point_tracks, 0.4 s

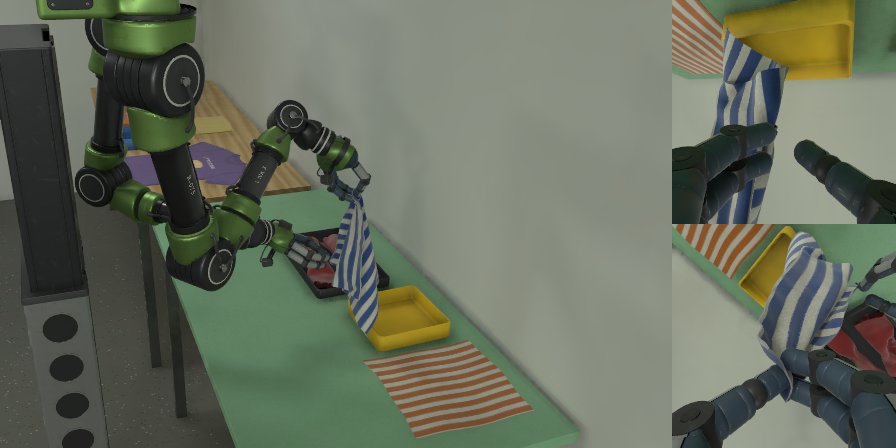R 42 -68 1602, 35 68 65, -91 9 40, 0, tips 0 -5 142, 12 6 145, -12 6 146. L -33 80 1738, 88 42 20, 0 -42 91, 14, tips 0 16 146, 12 -15 146, -12 -15 146. Base. Camera 1014, 3 -90 -43
0: (334.7, 152.8, 1.525)
1: (357.8, 192.2, 1.598)
2: (349.5, 193.1, 1.606)
3: (0.000, -0.005, 0.142)
4: (0.012, 0.006, 0.145)
5: (-0.012, 0.006, 0.146)
10: (276.8, 235.1, 1.714)
11: (321.5, 252.6, 1.753)
12: (321.3, 259.1, 1.723)
13: (0.000, 0.016, 0.146)
14: (0.012, -0.015, 0.146)
15: (-0.012, -0.015, 0.146)
base: (0.000, 0.000, 0.000)

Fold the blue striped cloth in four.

0: (334.7, 152.8, 1.525)
1: (357.8, 192.1, 1.598)
2: (349.5, 193.1, 1.606)
3: (0.000, 0.005, 0.138)
4: (0.012, -0.003, 0.141)
5: (-0.012, -0.002, 0.141)
14: (0.012, -0.014, 0.147)
15: (-0.012, -0.016, 0.146)
